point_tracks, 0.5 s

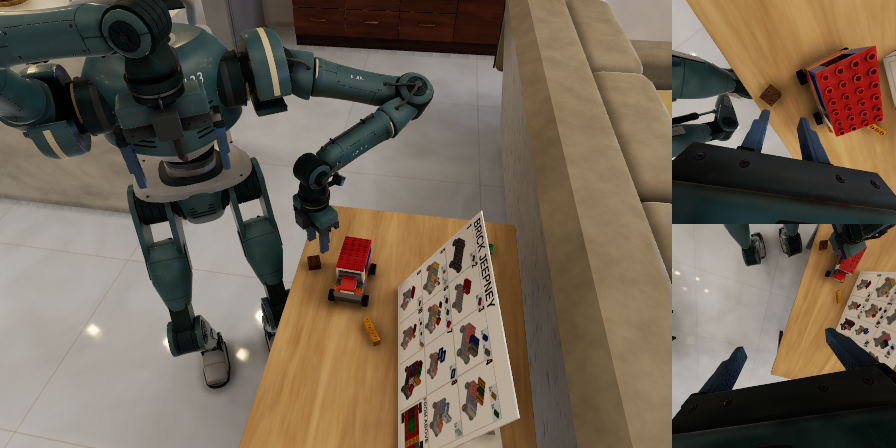R -221 -80 694, 3 71 70, 95 -25 21, 110. L -42 41 1125, 3 72 70, 61 54 -58, 40. Base. Camera 929, -3 -71 -70
0: (158.8, 93.2, 0.610)
1: (136.6, 178.0, 0.680)
2: (227.3, 157.8, 0.708)
10: (313.7, 202.5, 1.041)
11: (324.6, 247.8, 1.107)
12: (309.5, 233.7, 1.142)
base: (0.000, 0.000, 0.000)

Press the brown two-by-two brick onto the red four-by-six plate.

0: (158.6, 93.4, 0.610)
1: (136.4, 178.2, 0.680)
2: (227.1, 158.0, 0.708)
10: (309.0, 213.5, 1.092)
11: (315.9, 257.6, 1.155)
12: (309.6, 240.6, 1.197)
